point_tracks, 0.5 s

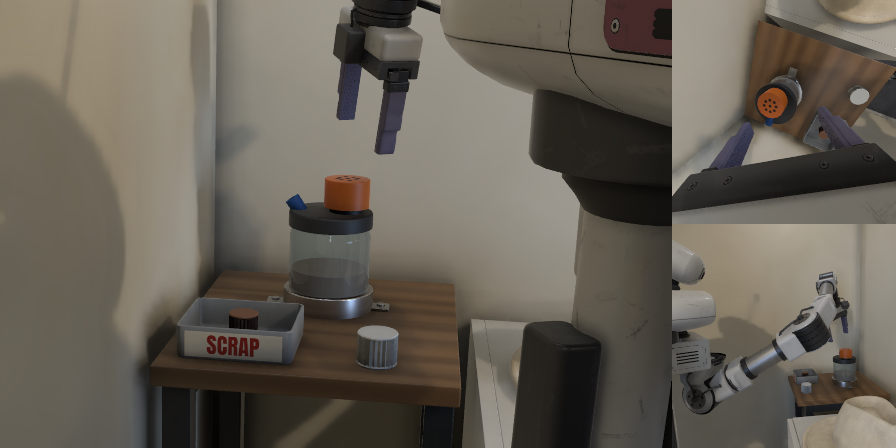R 33 -110 1137, -13 89 44, 41 45 -79, 90. Base. Camera 1221, 4 -97 -22
0: (380.0, 19.7, 1.084)
1: (343.9, 106.5, 1.181)
2: (386.5, 143.6, 1.094)
base: (0.000, 0.000, 0.000)

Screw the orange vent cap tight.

0: (392.4, 17.6, 1.056)
1: (336.9, 99.9, 1.149)
2: (407.2, 142.1, 1.088)
